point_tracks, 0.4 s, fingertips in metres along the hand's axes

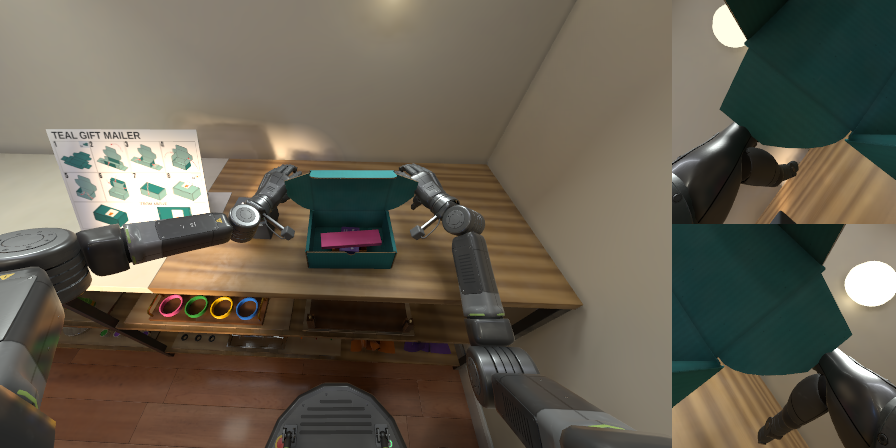R 218 -106 724, -10 -8 99, -43 -89 -11, 96, tips 15 -12 123, 21 106 124, 4 106 125, -13 107 122, -28 104 102. L -142 -105 723, 9 -8 99, -42 90 11, 52, tips 21 -39 125, 21 -106 124, 4 -106 125, -12 -107 121, -27 -102 104. Base. Head 0 45. Camera 1371, 0 -67 -74
0: (423.8, 185.7, 0.605)
1: (412.7, 205.8, 0.730)
2: (397.8, 171.6, 0.717)
3 thumb: (0.015, -0.012, 0.123)
4 index: (0.021, 0.106, 0.124)
5 middle: (0.004, 0.106, 0.125)
6 ring: (-0.013, 0.107, 0.122)
7 little: (-0.028, 0.104, 0.102)
10: (276.0, 186.2, 0.604)
11: (284.4, 199.6, 0.728)
12: (293.6, 178.2, 0.719)
13 thumb: (0.021, -0.039, 0.125)
14 index: (0.021, -0.106, 0.124)
15 middle: (0.004, -0.106, 0.125)
16 ring: (-0.012, -0.107, 0.121)
17 little: (-0.027, -0.102, 0.104)
base: (0.000, 0.000, 0.000)
head: (-0.001, 0.784)

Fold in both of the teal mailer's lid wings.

0: (417.6, 194.5, 0.584)
1: (410.5, 214.3, 0.707)
2: (398.4, 177.7, 0.699)
3 thumb: (0.016, -0.012, 0.123)
10: (283.5, 195.3, 0.584)
11: (287.1, 208.0, 0.706)
12: (294.5, 185.1, 0.701)
14 index: (0.021, -0.105, 0.125)
15 middle: (0.004, -0.106, 0.126)
16 ring: (-0.012, -0.106, 0.121)
17 little: (-0.028, -0.105, 0.102)
head: (-0.004, 0.784)
